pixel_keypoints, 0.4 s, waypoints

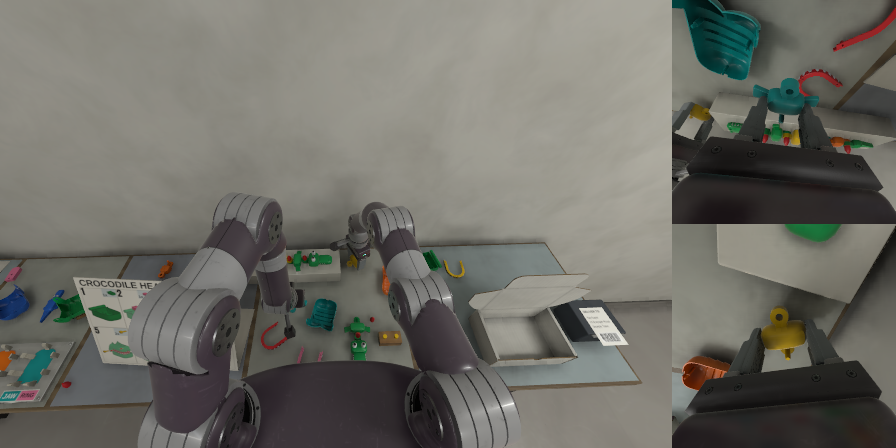R 77 140 1008, 0 64 77, -48 -68 56, 57. L -137 236 837, 0 25 97, -100 1 0, 44. Base. Head -2 49. Camera 892, 0 -65 -76

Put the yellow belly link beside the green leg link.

R522532452526569461513552450 L449610500447608500464608500
